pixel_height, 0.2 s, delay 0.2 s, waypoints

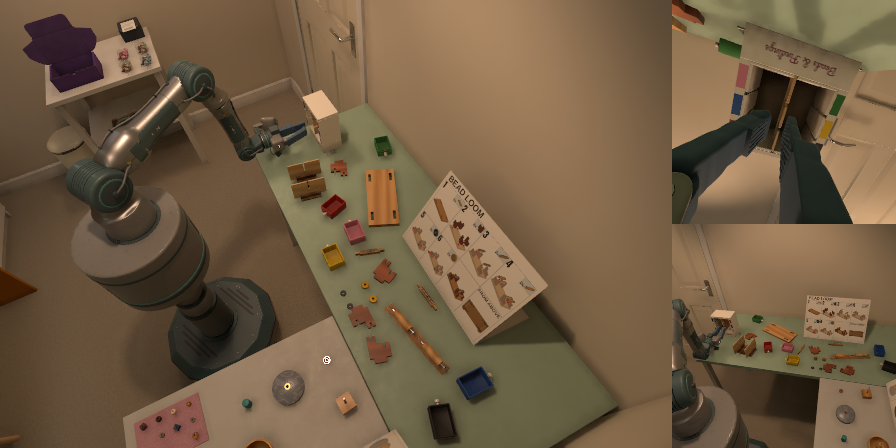R -240 1057 1206, 91 2 42, -42 0 91, 18. Base. Camera 1164, -8 82 56, 100 10 0

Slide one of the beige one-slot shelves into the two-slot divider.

R292147121488517534503 B500500500
